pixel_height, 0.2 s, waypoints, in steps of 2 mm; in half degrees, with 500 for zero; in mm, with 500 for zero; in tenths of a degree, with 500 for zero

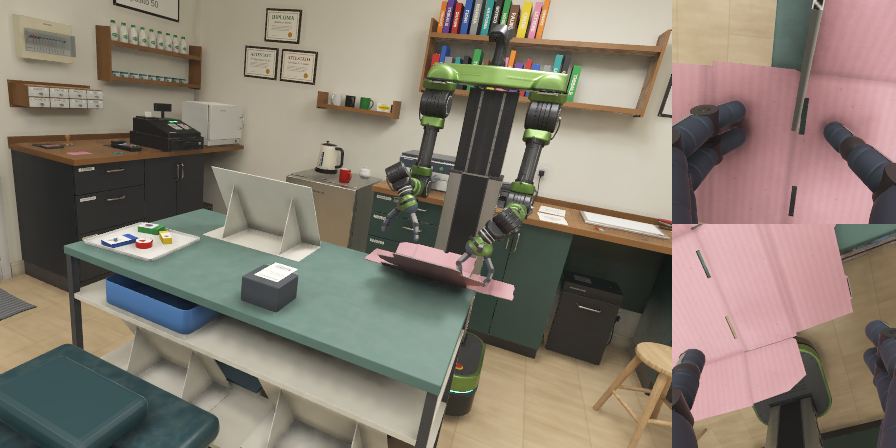R 313 482 1572, -7 99 -13, -78 2 62, 126, tips 0 -73 146, 12 70 147, -12 71 147. L 553 557 1357, -7 97 -24, -91 3 41, 61, tips 0 40 146, 12 -38 146, -12 -38 147. Base. Camera 1439, 4 29 96, 99 -12 0

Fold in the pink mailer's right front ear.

R389233463508516493501t500497499i500505499m500503499 L471282434500500498515t500513501i500500500m500496501 B500500500
